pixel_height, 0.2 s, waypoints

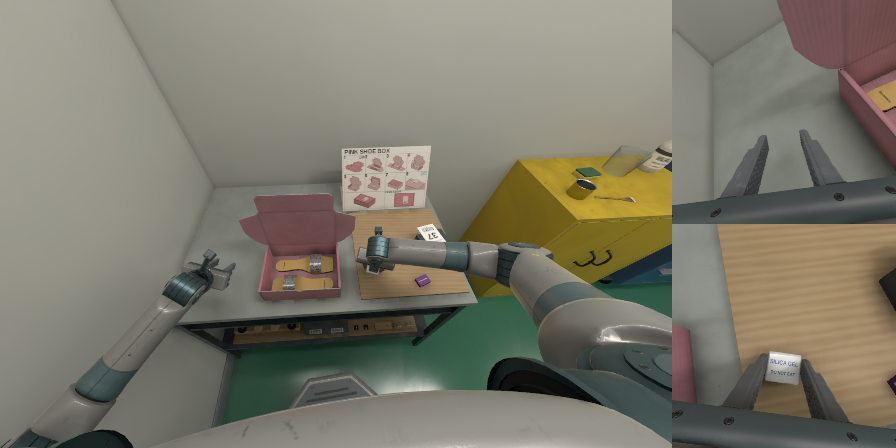R 152 809 447, 9 95 29, 96 0 -28, 51. L -409 727 412, -10 72 69, 95 28 -14, 49. Base. Head -8 50. Camera 835, 0 77 64, 100 0 0

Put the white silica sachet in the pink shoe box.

R373263052500500500495 L224263108
